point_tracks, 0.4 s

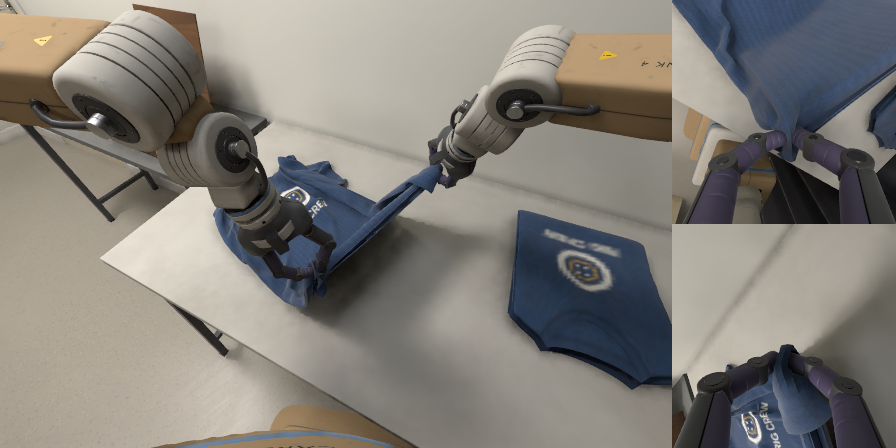R 213 -115 595, 6 7 100, 33 94 -9, 0, tips 0 -10 144, 0 6 143. L -37 72 435, 35 59 72, 88 -48 -4, 0, tips 0 13 144, 0 -4 143. Base. Head 9 49. Camera 571, 0 -66 -75
0: (456.6, 149.8, 0.476)
1: (433.6, 164.3, 0.596)
2: (437.1, 173.0, 0.594)
3: (0.000, -0.010, 0.144)
4: (0.000, 0.006, 0.143)
10: (271.4, 223.5, 0.348)
11: (317.1, 266.2, 0.434)
12: (305.8, 272.3, 0.435)
13: (0.000, 0.013, 0.144)
14: (0.000, -0.004, 0.143)
base: (0.000, 0.000, 0.000)
head: (0.150, 0.850)

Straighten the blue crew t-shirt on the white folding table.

0: (471.3, 179.0, 0.491)
1: (447.9, 191.4, 0.610)
2: (451.8, 199.8, 0.607)
3: (0.000, 0.016, 0.128)
4: (0.000, -0.028, 0.119)
10: (304.6, 263.3, 0.362)
11: (338.7, 302.6, 0.445)
12: (327.4, 308.2, 0.445)
13: (0.000, -0.014, 0.129)
14: (0.000, 0.029, 0.119)
head: (0.149, 0.848)
